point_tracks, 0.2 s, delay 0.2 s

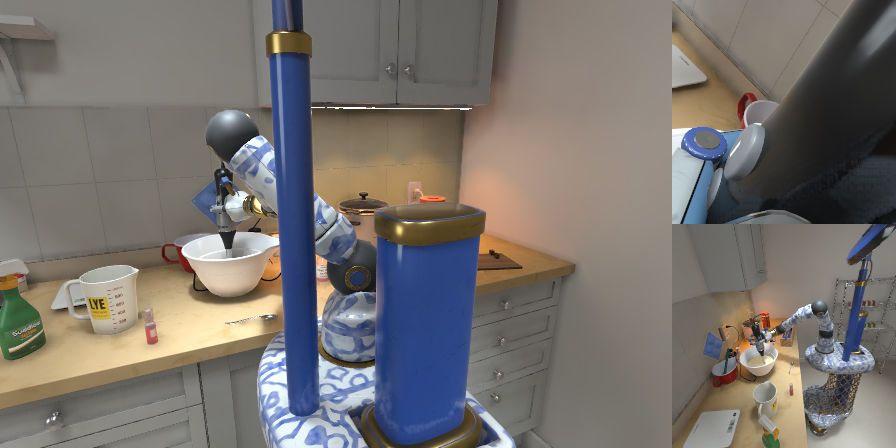R -368 -51 1123, -83 1 56, 55 -22 81, 4, tips 0 -3 142, 12 12 142, -6 7 137. Base. Camera 497, -1 -97 -25
0: (242.1, 205.0, 1.055)
1: (212.3, 207.1, 1.113)
2: (218.6, 205.6, 1.133)
3: (0.000, -0.003, 0.142)
4: (0.012, 0.012, 0.142)
5: (-0.006, 0.007, 0.137)
base: (0.000, 0.000, 0.000)

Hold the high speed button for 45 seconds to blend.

0: (245.2, 203.9, 1.058)
1: (215.9, 206.3, 1.118)
2: (221.1, 205.1, 1.134)
3: (0.000, 0.009, 0.136)
4: (0.008, 0.004, 0.139)
5: (0.002, -0.003, 0.130)
